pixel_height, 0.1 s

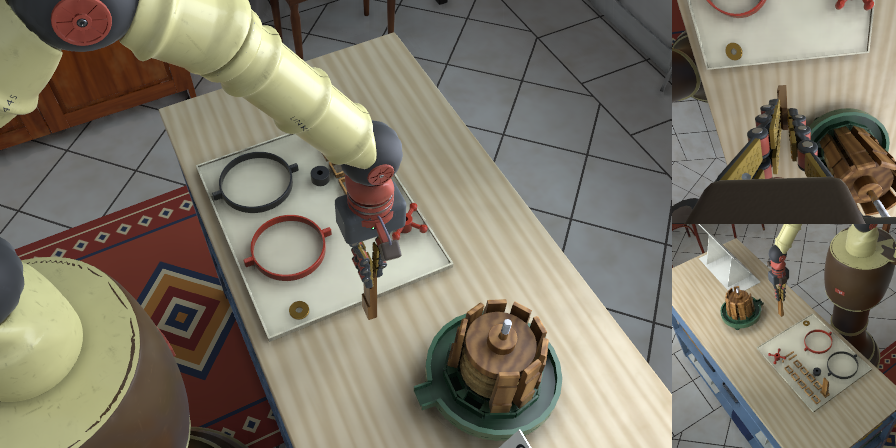R 9 950 603, -1 100 1, 94 0 35, 8. Base. Camera 1163, -4 81 59, 100 5 0

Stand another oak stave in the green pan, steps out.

R380304217499501500492 B500500500
